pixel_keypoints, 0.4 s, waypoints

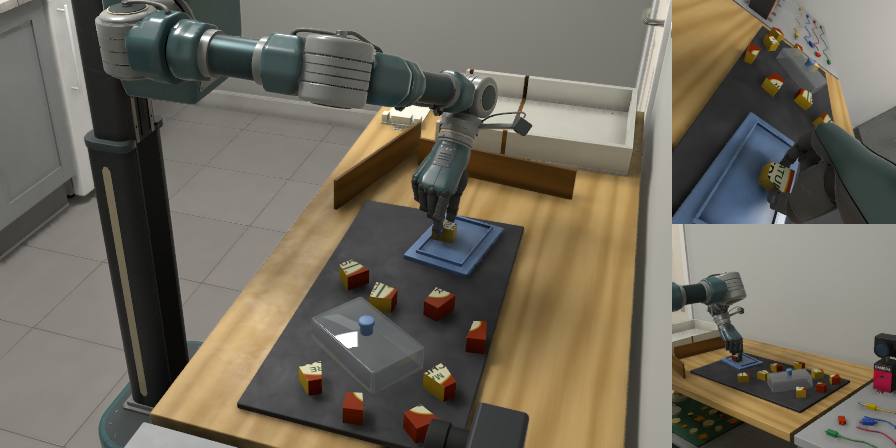R 184 1 1364, 1 86 51, -53 44 -72, 13, tips 15 28 124, 15 68 125, 6 45 63, -10 43 56, -22 41 51. Base. Camera 758, 0 -85 -52

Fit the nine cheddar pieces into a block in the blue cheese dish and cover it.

R611405501611492502601507499t500496500i500504500m500500500r500500500l501500500 B500500500
